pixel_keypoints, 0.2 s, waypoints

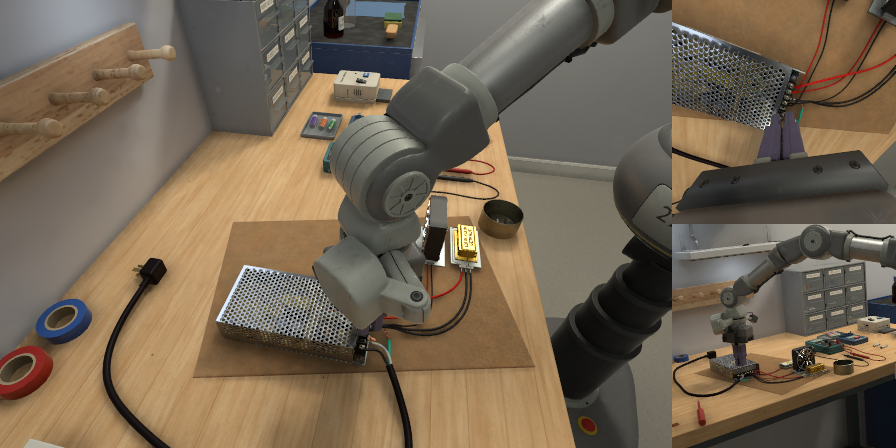R 39 117 450, 1 73 69, 95 -22 22, 6. Camera 1360, -1 -73 -69

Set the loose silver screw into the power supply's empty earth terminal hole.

R540542503527646497539631507
